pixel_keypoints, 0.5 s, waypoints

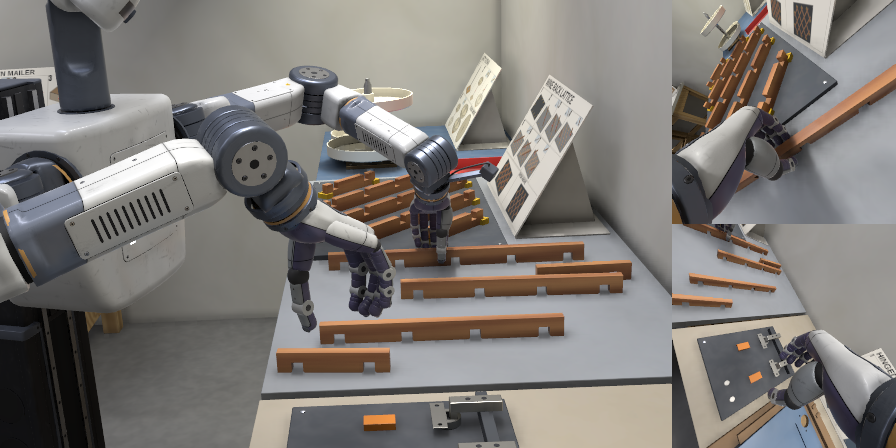R -1 91 967, 6 95 30, 80 -23 56, 50, tips 15 14 125, 21 79 126, 4 79 125, -12 80 122, -27 82 109. L 199 53 1716, 6 97 25, -8 25 -96, 27, tips 15 -26 125, 21 -68 126, 4 -68 125, -13 -69 122, -27 -71 109. Base. Camera 598, -6 -95 -30

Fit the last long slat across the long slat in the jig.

R491464500469640499524611501t500500500i500500500m500500500r500501500l500500500 L601451501604545507603540495t502484497i501509498m500509499r500500500l500500500 B500500500
